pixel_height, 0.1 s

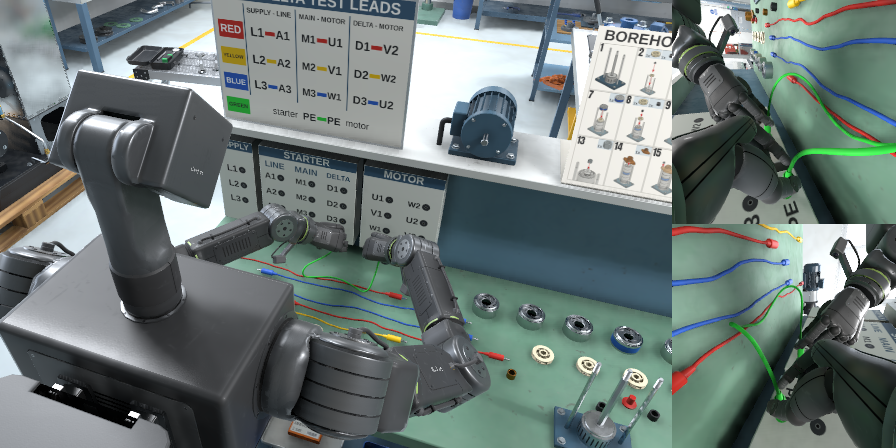R 121 817 942, 22 70 68, -95 0 31, 7, tips 12 26 105, 13 54 106, 5 37 61, -8 34 55, -18 33 50. L 17 817 976, 23 70 68, -95 0 32, 7, tips 12 -25 104, 13 -53 105, 6 -36 60, -8 -33 54, -18 -33 49. Base. Camera 889, 1 61 79, 100 -2 0

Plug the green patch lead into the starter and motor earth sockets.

R379255073501501500493t500506500i501493500m500499502r500500500l500500500 L335245073501500500495t500496500i500505500m500500502r500499502l500501502 B500500500
